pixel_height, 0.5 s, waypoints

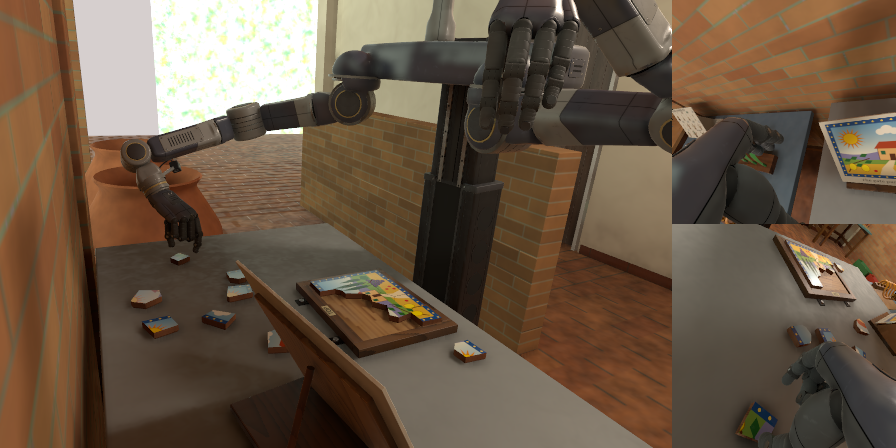R -349 425 1046, 0 100 0, 93 0 -38, 37, tips 15 11 124, 15 82 125, 6 44 75, -10 40 66, -22 39 60. L 169 32 482, 0 100 0, 38 0 92, 96, tips 15 12 123, 21 -106 124, 4 -106 125, -13 -107 122, -28 -104 102. Base. Camera 475, 2 32 95, 100 -6 0

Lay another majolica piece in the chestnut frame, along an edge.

R176244047499498501501t500500500i500500500m500500500r500500499l500500500 L499112443500500500500 B500500500
